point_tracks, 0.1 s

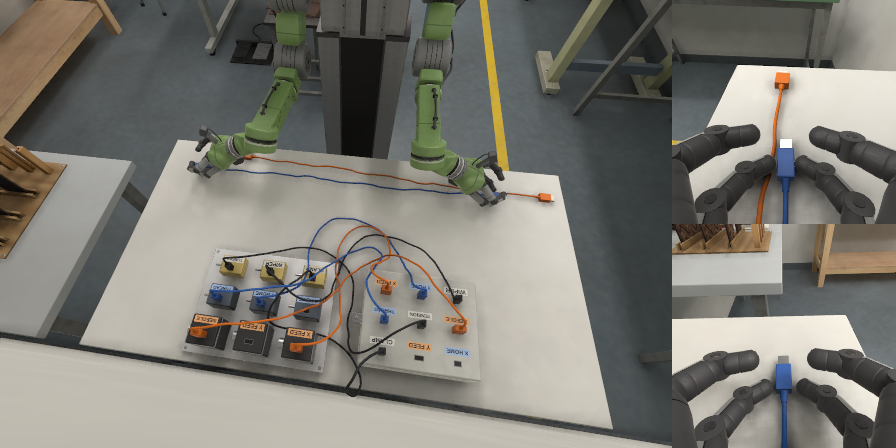R -401 -184 931, -85 13 51, 14 -88 45, 36, tips 18 -26 131, 18 26 131, -18 19 146, -18 -18 147. L 438 -90 860, 87 31 38, -12 88 -46, 37, tips 18 26 130, 18 -26 131, -18 -15 145, -18 18 146. Base. Camera 1580, -3 -46 -89
0: (225.1, 149.9, 0.870)
1: (194.1, 167.6, 0.918)
2: (200.6, 152.5, 0.944)
3: (0.018, -0.026, 0.131)
4: (0.018, 0.026, 0.131)
5: (-0.018, 0.019, 0.146)
6: (-0.018, -0.018, 0.147)
10: (465.8, 172.9, 0.815)
11: (498.9, 198.4, 0.847)
12: (496.4, 181.0, 0.873)
13: (0.018, 0.026, 0.130)
14: (0.018, -0.026, 0.131)
15: (-0.018, -0.015, 0.145)
16: (-0.018, 0.018, 0.146)
base: (0.000, 0.000, 0.000)

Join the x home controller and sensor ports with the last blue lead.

0: (225.4, 149.8, 0.868)
1: (194.4, 167.6, 0.917)
2: (200.8, 152.4, 0.942)
10: (464.8, 173.0, 0.817)
11: (497.8, 198.2, 0.850)
12: (495.3, 180.9, 0.876)
13: (0.018, 0.026, 0.131)
15: (-0.018, -0.018, 0.146)
